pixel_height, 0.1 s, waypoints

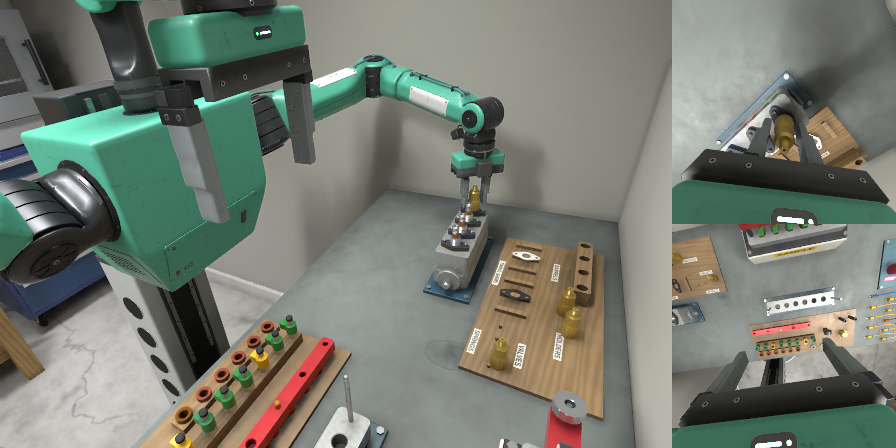R -72 117 299, 0 100 0, -49 0 -87, 110. L 303 447 848, 0 100 0, 99 0 11, 37. Base. Camera 592, -5 50 87, 100 9 0

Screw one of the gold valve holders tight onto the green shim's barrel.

R263173475500500500500 L473198144500478500500 B501500500
